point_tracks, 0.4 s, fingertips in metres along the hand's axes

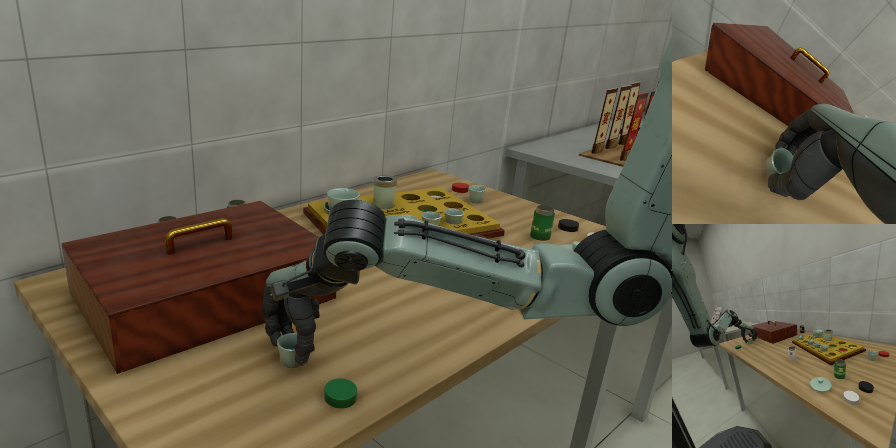R -69 180 891, -4 91 41, -53 -37 76, 39, tips 19 24 149, 31 81 150, 8 84 150, -14 49 79. Base. Camera 555, 3 -92 -40
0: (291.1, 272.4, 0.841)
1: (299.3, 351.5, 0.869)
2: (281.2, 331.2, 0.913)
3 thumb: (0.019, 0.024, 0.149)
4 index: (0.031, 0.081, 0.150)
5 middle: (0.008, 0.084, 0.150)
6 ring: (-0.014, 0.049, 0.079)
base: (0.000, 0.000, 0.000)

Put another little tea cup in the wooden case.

0: (291.4, 262.4, 0.836)
1: (297.0, 339.3, 0.870)
2: (284.1, 325.2, 0.902)
3 thumb: (0.020, 0.035, 0.147)
4 index: (0.030, 0.079, 0.149)
5 middle: (0.008, 0.079, 0.149)
6 ring: (-0.014, 0.049, 0.074)
